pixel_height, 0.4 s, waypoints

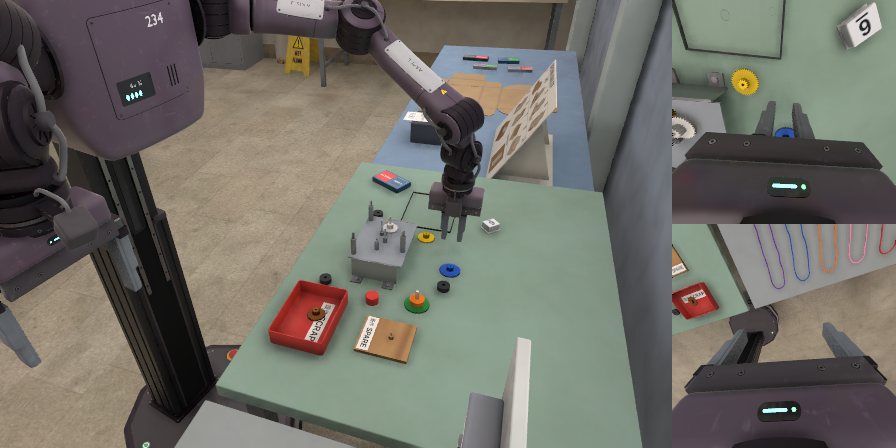R -280 352 357, 0 100 0, -53 0 -85, 110. L 234 668 890, 0 100 0, 94 0 -34, 24. Base. Camera 711, -3 58 82, 100 5 0

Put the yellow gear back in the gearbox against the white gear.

R082310360500500500500 L427226035500500500500 B500500500
